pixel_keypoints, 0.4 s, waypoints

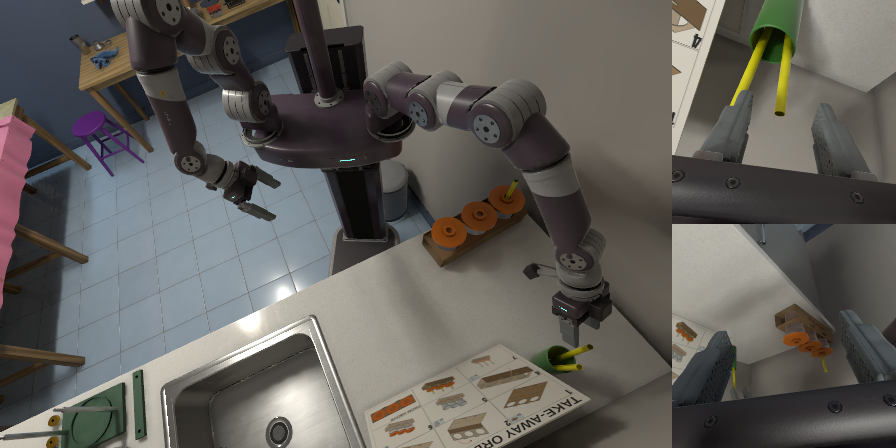R -171 -64 837, 68 38 63, 3 -87 49, 94. L 515 224 660, 38 80 47, 83 -51 21, 54. Base. Camera 998, -18 -49 -85

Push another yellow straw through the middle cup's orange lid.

R396431500 L753622493764666492742694493 B500500500
